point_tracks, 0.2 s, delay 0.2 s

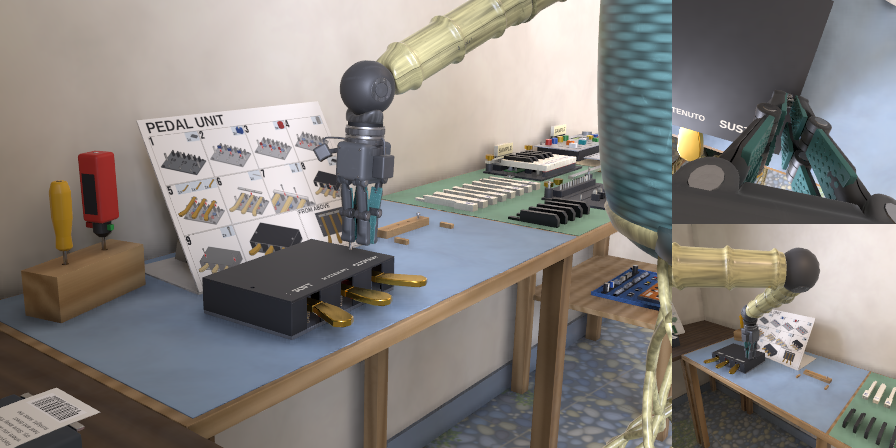R 39 13 1290, -5 98 20, 59 -14 79, 8. Camera 432, 0 -97 -26
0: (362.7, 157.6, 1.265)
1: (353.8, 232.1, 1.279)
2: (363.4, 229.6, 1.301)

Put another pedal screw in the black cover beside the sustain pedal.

0: (362.5, 159.7, 1.266)
1: (355.0, 233.8, 1.282)
2: (362.0, 232.0, 1.298)
